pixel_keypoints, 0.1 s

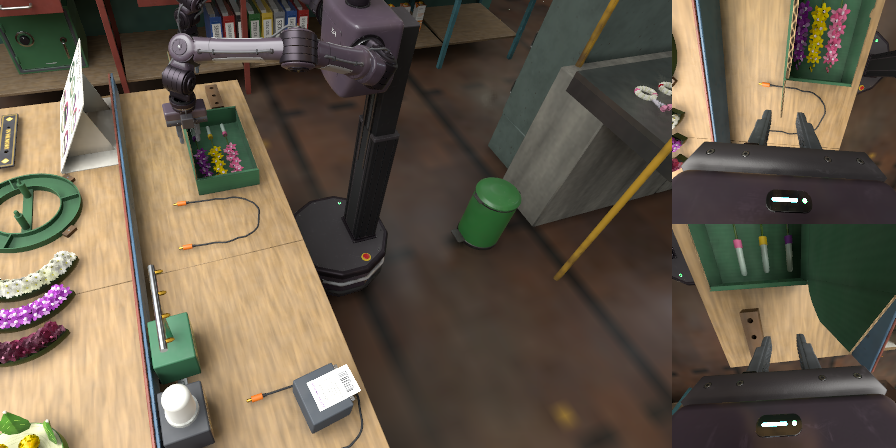R -543 -577 1682, -20 60 78, -91 18 -37, 35. L -432 -256 1331, -14 56 82, 93 -22 30, 35. Base. Camera 1187, 9 -64 -76

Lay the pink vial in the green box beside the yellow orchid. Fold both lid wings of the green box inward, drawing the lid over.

R344204487354250486338250485 L348323500 B500500500
